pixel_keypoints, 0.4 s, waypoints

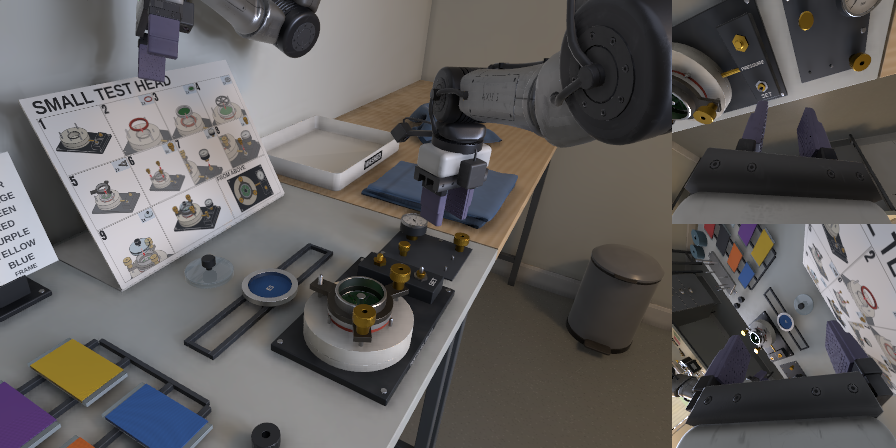R -262 -238 704, -1 100 -7, -48 5 88, 94. L 163 -20 726, -6 87 48, 85 -21 48, 39. Base. Camera 464, 6 -87 -49

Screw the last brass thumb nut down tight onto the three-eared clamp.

R324141498328234500316273500 L635358575618453583623477556 B500500500
